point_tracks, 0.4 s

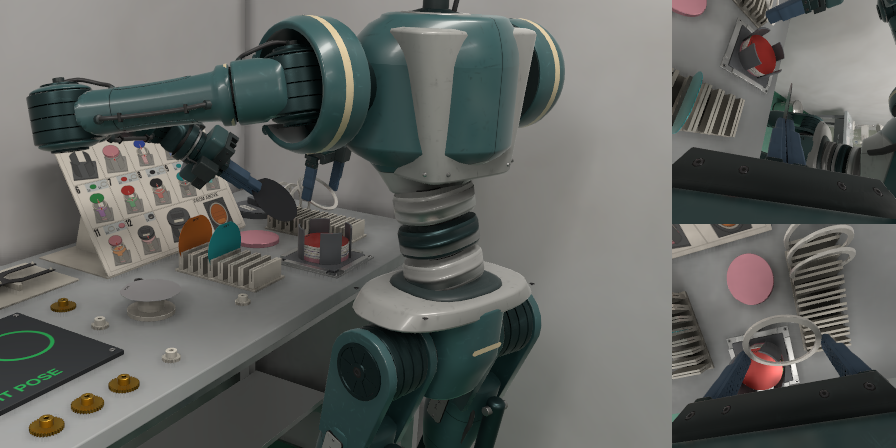R -32 -73 1647, -20 91 37, 50 -23 83, 98. L -149 -67 1401, 77 52 37, 63 -55 -55, 0. Base. Camera 533, 4 -96 -29
0: (331.0, 134.8, 1.603)
1: (304.9, 194.1, 1.598)
2: (333.9, 183.2, 1.697)
10: (196.4, 148.7, 1.356)
11: (255.3, 182.4, 1.395)
12: (248.9, 188.8, 1.406)
base: (0.000, 0.000, 0.000)

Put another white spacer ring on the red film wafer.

0: (318.9, 142.5, 1.581)
1: (308.3, 206.1, 1.561)
2: (336.7, 194.7, 1.656)
10: (192.0, 158.4, 1.372)
11: (256.7, 180.5, 1.398)
12: (252.2, 189.0, 1.408)
